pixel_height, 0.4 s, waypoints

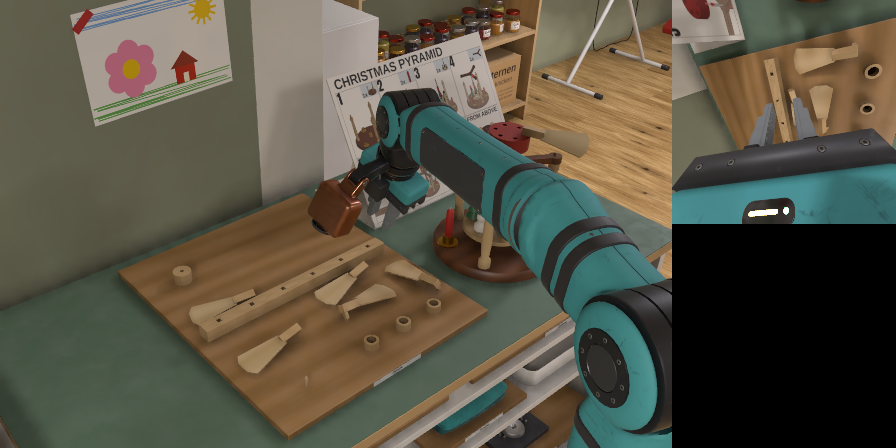R 75 701 1103, -15 94 32, 65 34 -68, 26. Camera 848, 0 55 84, 100 0 0

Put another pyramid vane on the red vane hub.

R362257064505488498500
